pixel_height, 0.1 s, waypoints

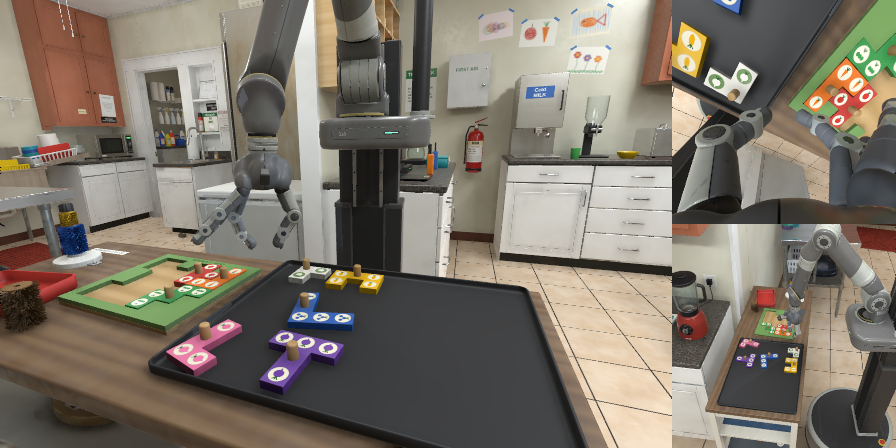R -153 203 672, -6 100 -1, -98 -6 -19, 31, tips 0 -28 176, 30 124 158, 0 26 178, -30 120 161. Base. Camera 292, -1 25 97, 100 3 0

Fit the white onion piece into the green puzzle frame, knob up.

R296240079500492499501t500500500i500500500m500500500r500503497 B500500500
